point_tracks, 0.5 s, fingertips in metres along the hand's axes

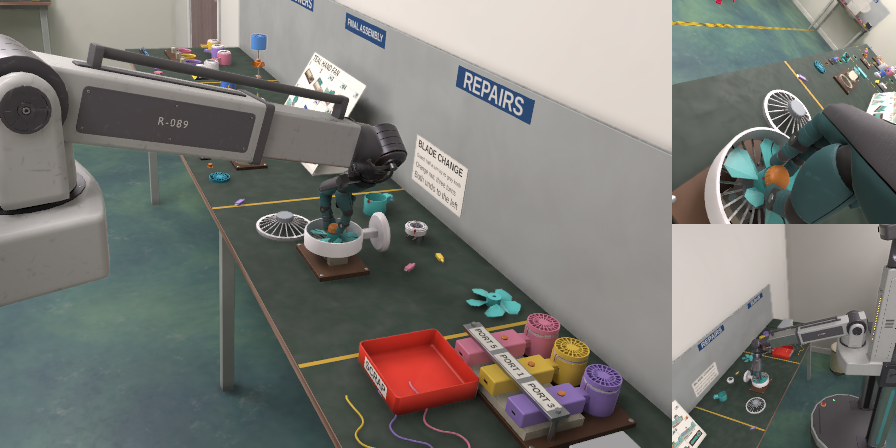R -3 3 1417, -5 90 44, -64 -37 67, 16, tips 15 31 122, 24 62 123, 6 63 123, -8 29 65, -17 31 57. Base. Camera 712, 7 -90 -44
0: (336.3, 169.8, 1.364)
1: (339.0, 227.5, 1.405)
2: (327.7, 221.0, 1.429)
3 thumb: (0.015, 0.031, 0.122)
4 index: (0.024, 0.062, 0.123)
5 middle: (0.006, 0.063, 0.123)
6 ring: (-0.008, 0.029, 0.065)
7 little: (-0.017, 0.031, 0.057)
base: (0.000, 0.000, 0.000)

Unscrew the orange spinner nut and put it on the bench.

0: (337.5, 169.9, 1.364)
1: (338.5, 224.1, 1.419)
2: (328.4, 224.4, 1.415)
3 thumb: (0.015, 0.043, 0.118)
4 index: (0.023, 0.057, 0.122)
5 middle: (0.006, 0.057, 0.121)
6 ring: (-0.008, 0.029, 0.063)
7 little: (-0.016, 0.031, 0.058)
